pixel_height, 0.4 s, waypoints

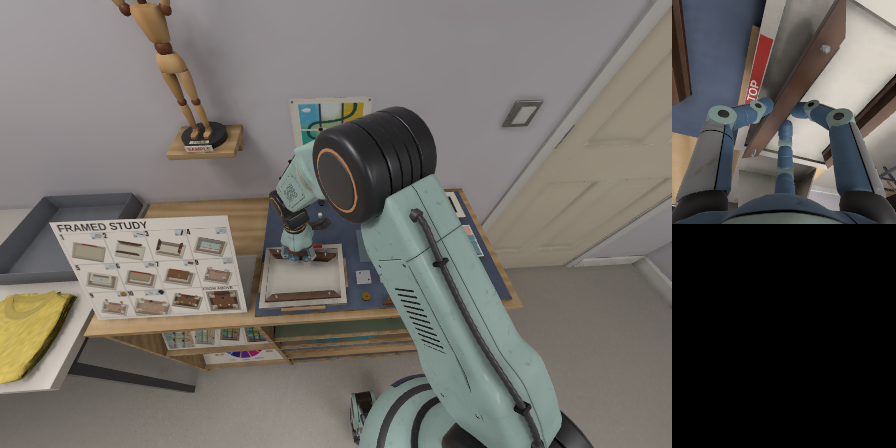R -109 682 398, 0 100 -1, -8 -1 -100, 21, tips 0 -22 147, 13 10 145, -14 10 145. Base. Camera 737, 0 80 61, 100 0 0

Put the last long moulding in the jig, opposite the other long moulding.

R301255049500500500485t500506497i500496499m501497499 B500500500
